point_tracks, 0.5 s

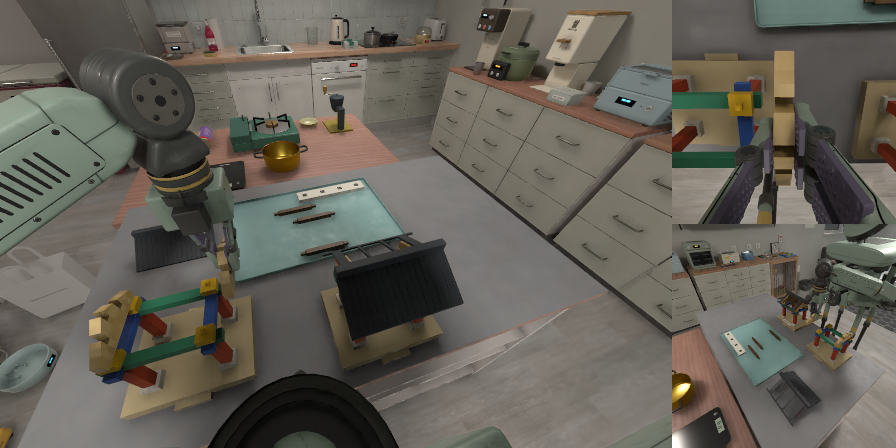R -184 53 398, 0 72 70, 96 -20 21, 13. Base. Camera 1338, 0 -72 -70
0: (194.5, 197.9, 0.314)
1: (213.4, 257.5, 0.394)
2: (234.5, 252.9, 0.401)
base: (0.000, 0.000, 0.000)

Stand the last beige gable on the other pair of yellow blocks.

0: (150.5, 234.9, 0.286)
1: (182.5, 291.1, 0.366)
2: (201.8, 286.5, 0.371)
